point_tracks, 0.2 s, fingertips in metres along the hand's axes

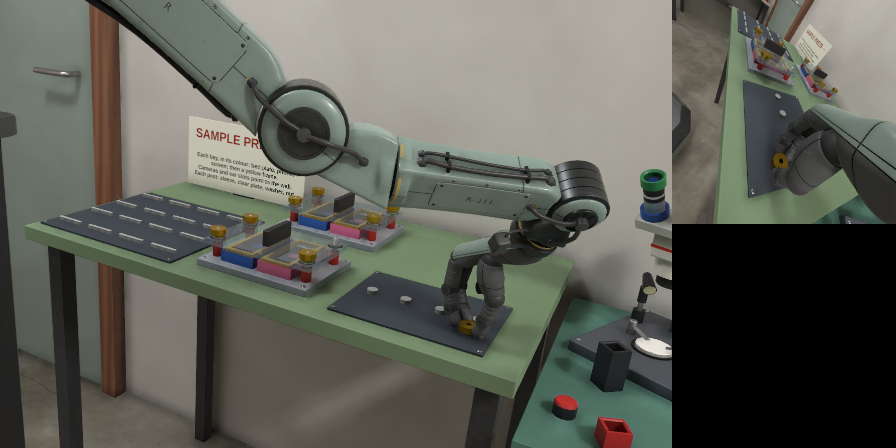R 199 143 944, -9 94 32, -44 -33 84, 21, tips 19 34 148, 31 75 150, 8 74 150, -13 49 73. Camera 431, 8 -95 -31
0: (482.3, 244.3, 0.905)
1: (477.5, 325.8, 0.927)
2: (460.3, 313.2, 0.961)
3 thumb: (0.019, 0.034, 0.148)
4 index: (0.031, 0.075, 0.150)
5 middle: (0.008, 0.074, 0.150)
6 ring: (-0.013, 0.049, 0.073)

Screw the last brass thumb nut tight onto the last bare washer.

0: (483.2, 239.5, 0.903)
1: (475.2, 319.0, 0.931)
2: (464.2, 311.0, 0.953)
3 thumb: (0.019, 0.043, 0.146)
4 index: (0.030, 0.070, 0.149)
5 middle: (0.008, 0.069, 0.148)
6 ring: (-0.013, 0.050, 0.071)
